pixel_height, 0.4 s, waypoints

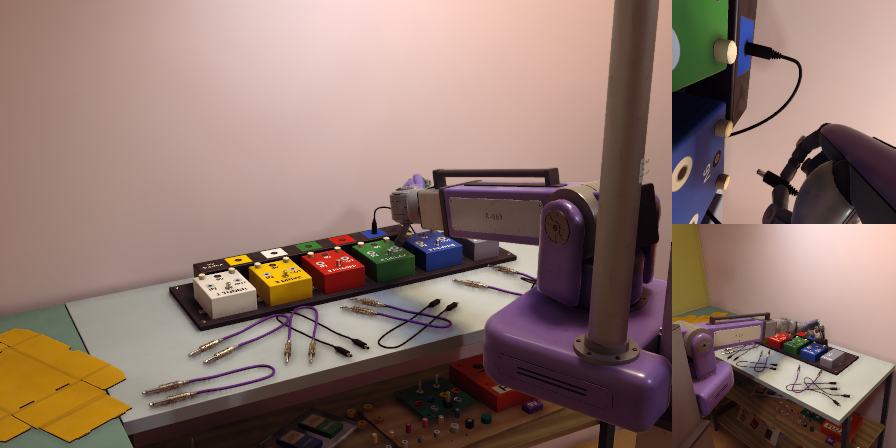R 211 671 1972, 71 42 57, -52 -23 82, 0, tips 20 37 104, 21 58 104, 7 33 70, -8 29 64, -17 31 56. Base. Camera 797, -1 34 94, 100 2 0

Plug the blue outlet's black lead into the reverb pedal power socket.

R425212112486480484500t500509495i500491494m500500500r500500499l500500501 B500500500
